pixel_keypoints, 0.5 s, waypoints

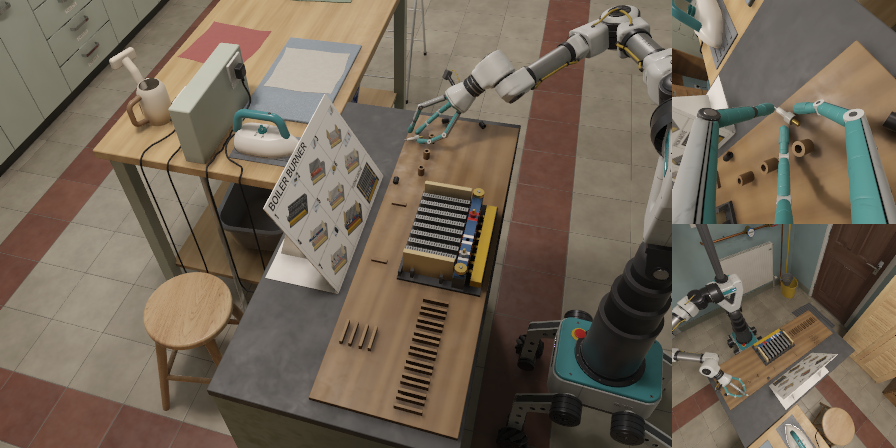R 237 -265 1784, -65 52 55, 76 41 50, 30, tips 0 -22 199, 19 10 199, -19 11 199. Base. Camera 1202, -7 -67 -74

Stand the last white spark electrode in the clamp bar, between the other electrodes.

R610330503572360502586374504t500500500i500500500m500500500 B500500500
